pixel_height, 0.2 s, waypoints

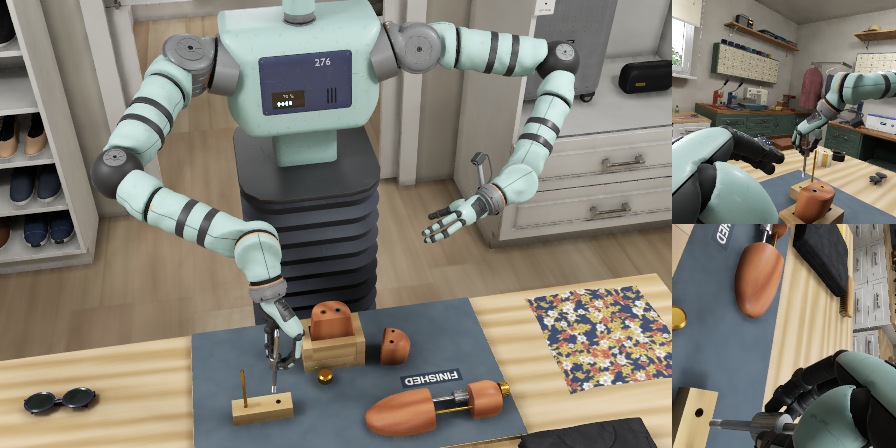R -119 993 871, -35 91 -23, 83 19 -52, 13, tips 14 28 103, 20 53 105, 5 55 105. L 173 920 1143, -87 48 5, 21 28 94, 81, tips 13 10 103, 18 -89 104, 3 -89 105. Base. Camera 1153, -1 62 78, 100 1 0

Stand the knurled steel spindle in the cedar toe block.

R281333202499490499487t500515495i498491497m500491496 L430224232 B500500500
